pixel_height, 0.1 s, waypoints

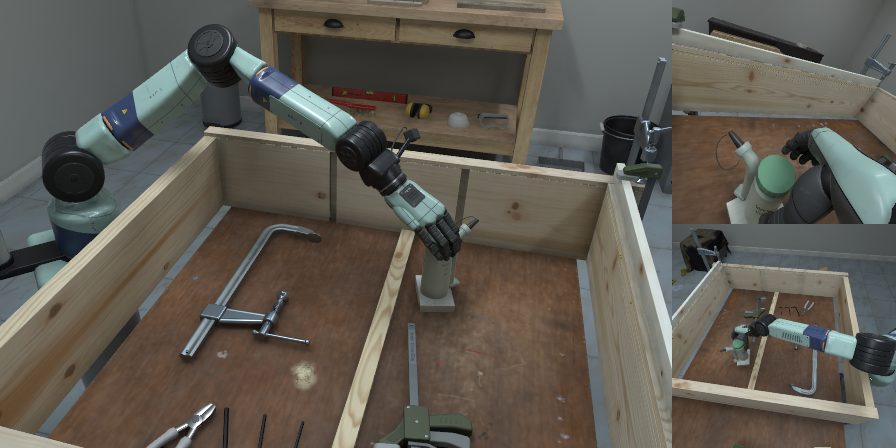R 202 668 978, 32 94 14, 64 -11 -76, 80, tips 15 0 125, 21 94 126, 3 95 126, -13 94 121, -28 95 107. Camera 820, 0 55 84, 100 -1 0

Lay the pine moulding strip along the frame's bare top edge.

R422237176495487505501t500500500i500500500m500500500r500500500l500500500
